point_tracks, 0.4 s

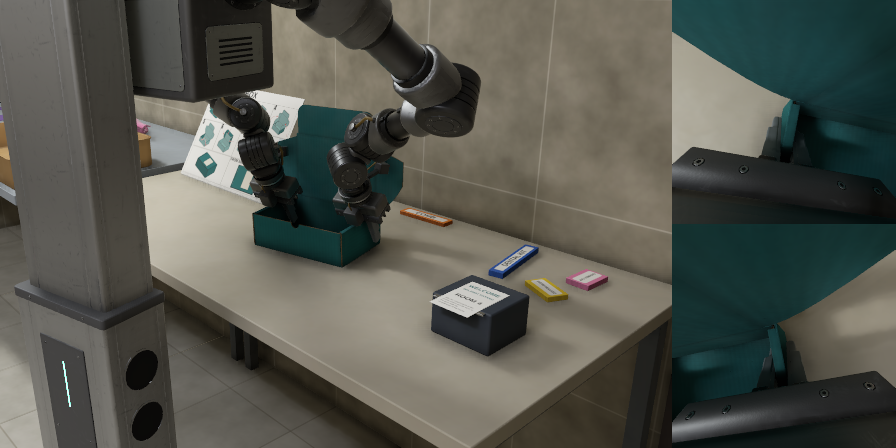R 80 24 1538, 28 68 68, 83 19 -52, 9. L -111 -19 1659, 28 67 68, 83 19 -53, 9. Base. Camera 1353, 0 -94 -34
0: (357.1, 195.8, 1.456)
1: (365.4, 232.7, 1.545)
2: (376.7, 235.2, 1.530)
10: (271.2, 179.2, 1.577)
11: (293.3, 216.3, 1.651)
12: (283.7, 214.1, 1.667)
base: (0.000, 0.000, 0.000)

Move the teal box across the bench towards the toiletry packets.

0: (356.4, 196.9, 1.455)
1: (366.7, 234.1, 1.542)
2: (374.5, 235.9, 1.532)
10: (271.1, 180.5, 1.575)
11: (291.7, 217.1, 1.652)
12: (285.0, 215.6, 1.662)
base: (0.000, 0.000, -0.001)
